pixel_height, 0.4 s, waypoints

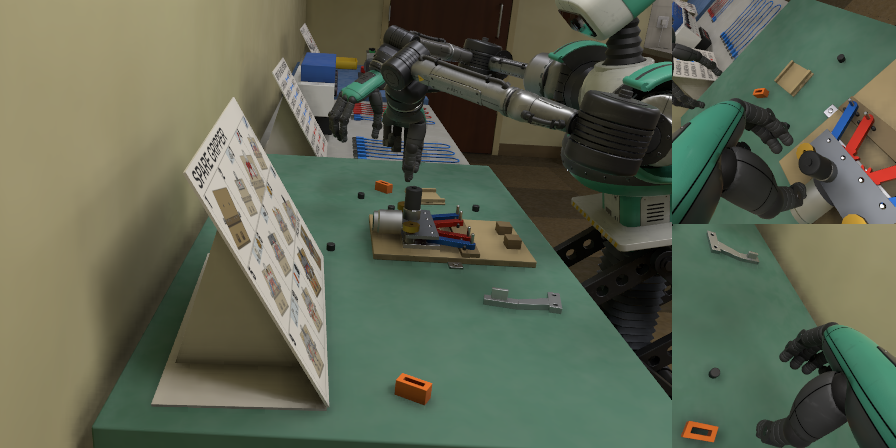R 68 319 1439, 0 100 1, -86 1 -50, 67, tips 15 6 125, 21 88 126, 4 88 126, -12 88 122, -28 90 109. L 150 316 1161, 1 100 1, -17 1 -99, 41, tips 15 -19 124, 23 -75 125, 6 -74 125, -10 -40 65, -21 -39 59. Base. Camera 446, 2 35 94, 100 -5 0

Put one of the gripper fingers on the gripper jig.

R358133128500500500499t500501500i500499500m500500500r500500500 L379162139499439500500t499500500i500499500m500500500r500500501l501500499
